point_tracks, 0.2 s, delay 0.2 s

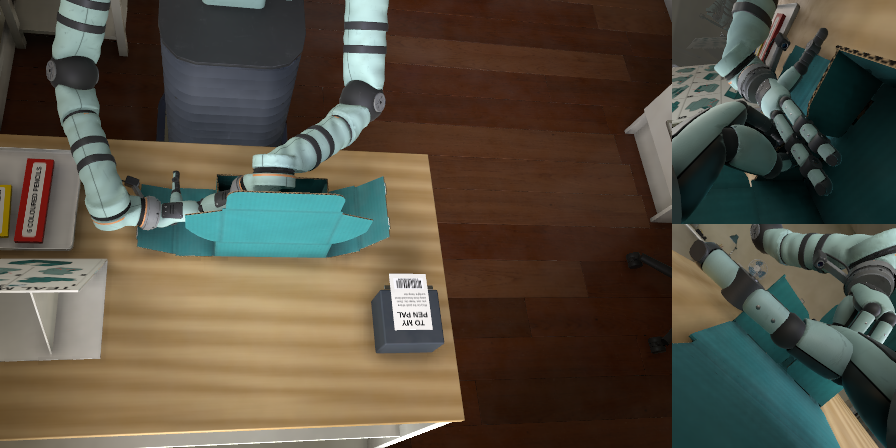R -265 -2 1316, 39 35 85, 92 -21 -33, 81, tips 103 9 31, 22 119 83, 6 129 85. L -237 6 1260, -17 63 76, 98 2 21, 0, tips 13 -34 104, 18 -45 105, 3 -45 105. Base. Camera 1221, 19 -41 -89
0: (170.8, 199.6, 1.214)
1: (185.8, 227.0, 1.333)
2: (227.4, 216.6, 1.299)
3: (0.103, 0.009, 0.031)
4: (0.022, 0.119, 0.083)
5: (0.006, 0.129, 0.085)
10: (216.8, 184.8, 1.169)
11: (219.8, 226.1, 1.262)
12: (209.5, 225.8, 1.258)
13: (0.013, -0.034, 0.104)
14: (0.018, -0.045, 0.105)
15: (0.003, -0.045, 0.105)
base: (0.000, 0.000, 0.000)

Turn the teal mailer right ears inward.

0: (171.4, 200.8, 1.216)
1: (185.9, 227.7, 1.336)
2: (227.5, 217.6, 1.302)
4: (0.027, 0.124, 0.077)
5: (0.004, 0.128, 0.086)
10: (217.1, 184.6, 1.171)
11: (221.9, 225.9, 1.264)
12: (208.1, 225.6, 1.259)
13: (0.014, -0.028, 0.104)
14: (0.018, -0.050, 0.105)
15: (0.003, -0.050, 0.106)
